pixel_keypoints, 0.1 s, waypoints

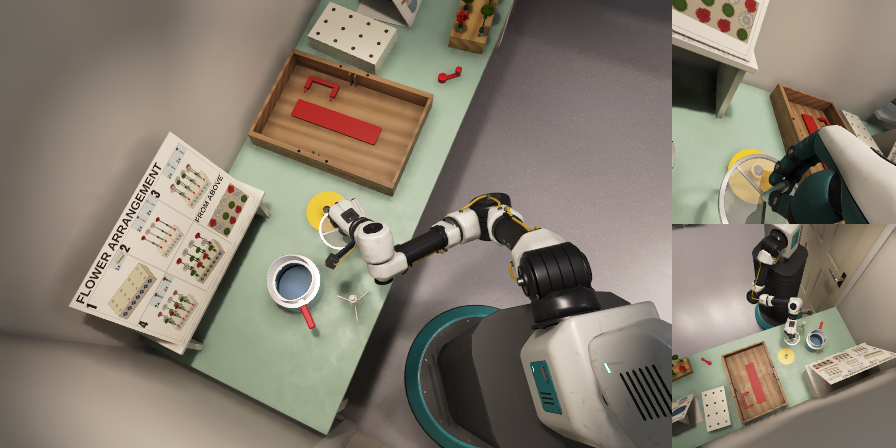R 11 3 1313, -3 22 98, -55 -82 17, 2, tips 15 37 124, 24 54 125, 6 54 125, -10 43 56, -22 42 51. Base. Camera 1436, -10 -29 -95

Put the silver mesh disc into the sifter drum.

R476503468479523471474517469t502514495i498492497m499495497r500500500l500500500 B500500500
